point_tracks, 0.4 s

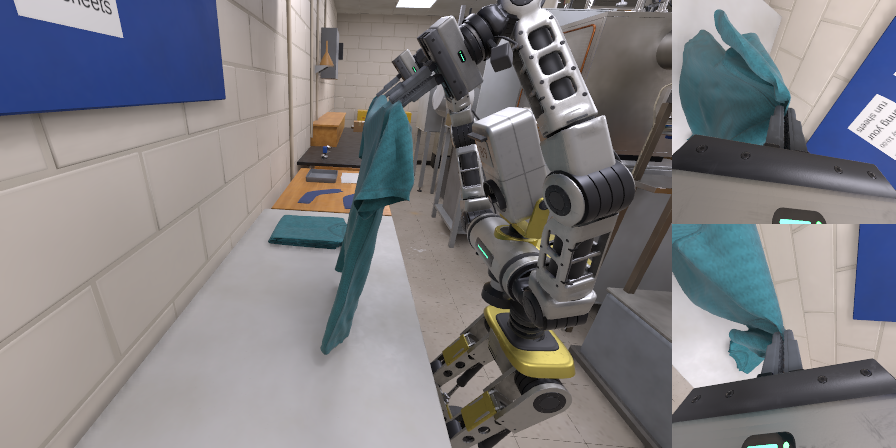R 133 -374 886, -79 54 30, -61 -74 -28, 3. L 105 -208 511, -79 54 30, -62 -66 -43, 4. Base. Camera 1501, 4 -91 -41
0: (416.4, 66.1, 0.850)
1: (383.1, 98.2, 0.890)
2: (378.5, 91.3, 0.883)
10: (462.7, 48.5, 0.476)
11: (393.9, 93.3, 0.506)
12: (401.3, 105.1, 0.517)
base: (0.000, 0.000, 0.000)

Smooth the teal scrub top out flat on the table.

0: (416.8, 66.0, 0.850)
1: (383.0, 97.5, 0.889)
2: (379.1, 91.6, 0.883)
10: (463.3, 48.5, 0.476)
11: (394.8, 93.9, 0.506)
12: (401.3, 104.2, 0.515)
base: (-0.110, 0.000, -0.001)
